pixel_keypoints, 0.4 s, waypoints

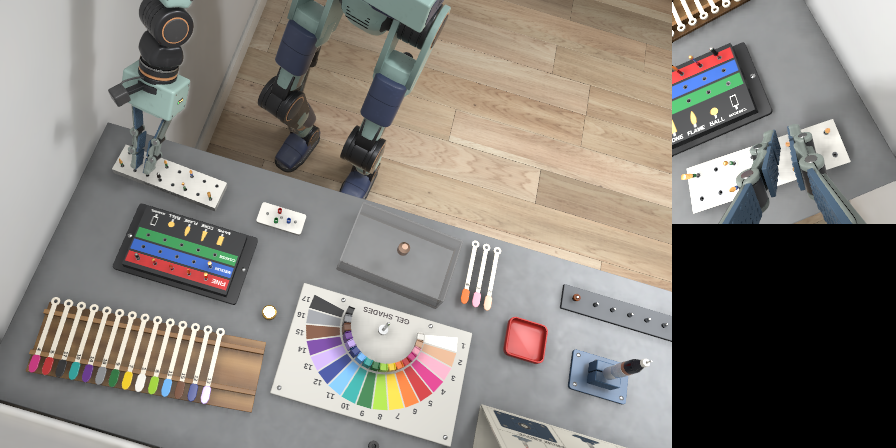R -353 -118 1177, -31 72 62, -90 -43 5, 13. Base. Camera 1161, 11 -37 -92

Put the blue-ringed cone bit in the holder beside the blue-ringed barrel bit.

R319336525319420523304409523 B500500500
